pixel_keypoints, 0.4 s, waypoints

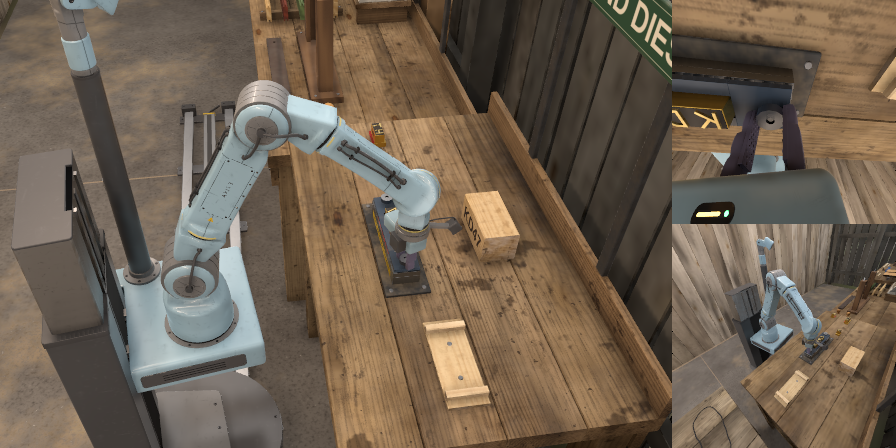R 153 81 1406, 0 73 68, 45 61 -65, 26. Base. Camera 1084, 0 -73 -68

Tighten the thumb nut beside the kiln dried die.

R576493500564543502578569497 B500500500
